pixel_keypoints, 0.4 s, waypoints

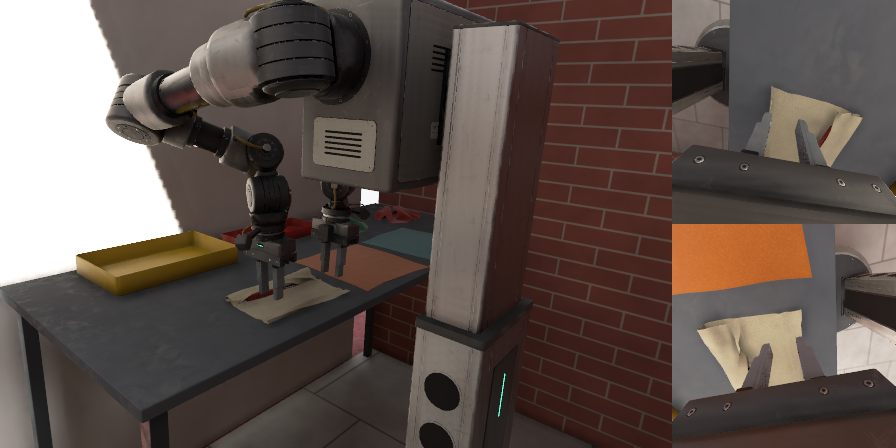R -10 109 1129, -8 98 20, 77 19 -61, 34. L -137 140 988, -1 96 29, -76 -19 62, 34. Base. Camera 448, 4 -97 -25

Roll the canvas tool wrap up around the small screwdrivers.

R499494499 L425511530418583530436595527 B500500499
